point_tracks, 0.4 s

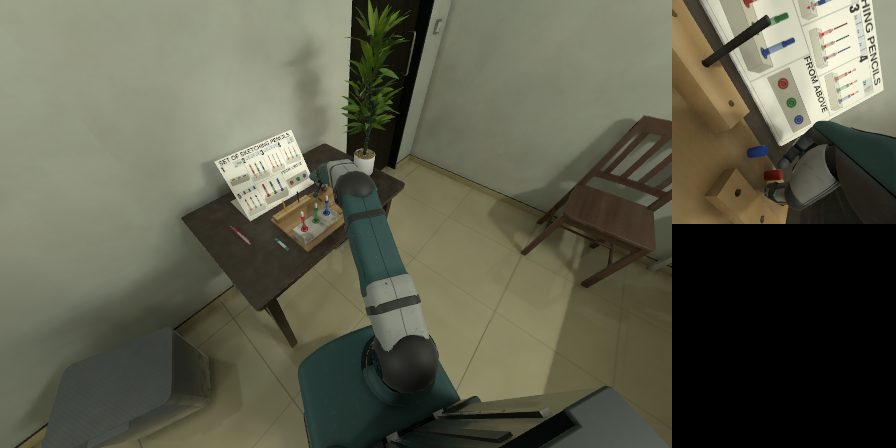R -67 -180 1081, 27 35 90, -67 -61 43, 13, tips 15 27 125, 15 66 125, 6 44 74. Base. Camera 728, 0 -66 -75
0: (312.0, 172.0, 0.973)
1: (323.2, 187.5, 1.074)
2: (318.9, 183.9, 1.088)
3: (0.015, 0.027, 0.125)
4: (0.015, 0.066, 0.125)
5: (0.006, 0.044, 0.074)
base: (0.000, 0.000, 0.000)

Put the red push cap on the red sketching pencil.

0: (312.0, 172.2, 0.973)
1: (322.7, 187.2, 1.075)
2: (319.4, 184.4, 1.086)
3: (0.015, 0.033, 0.125)
4: (0.015, 0.062, 0.125)
5: (0.006, 0.044, 0.075)
